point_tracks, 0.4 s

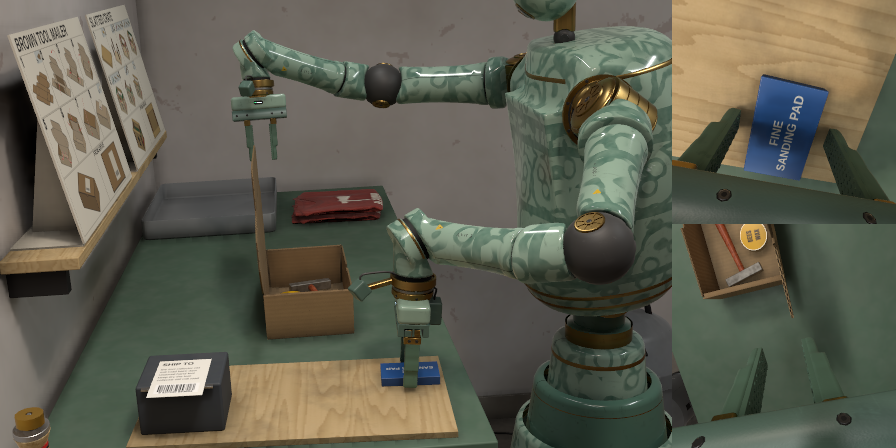R -150 -143 1883, 8 99 7, -100 8 -4, 34. L 113 223 1416, -3 96 27, 2 -27 96, 78. Base. Camera 641, -5 -96 -28
0: (257.2, 95.7, 1.874)
1: (275.2, 152.9, 1.884)
2: (249.3, 155.0, 1.881)
10: (411.4, 293.6, 1.383)
11: (405.8, 353.1, 1.463)
12: (409.6, 380.0, 1.368)
base: (0.000, 0.000, 0.000)

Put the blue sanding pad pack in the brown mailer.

0: (257.2, 95.7, 1.874)
1: (275.3, 152.9, 1.884)
2: (249.3, 155.0, 1.882)
10: (411.9, 293.6, 1.383)
11: (406.1, 353.7, 1.462)
12: (409.8, 379.4, 1.371)
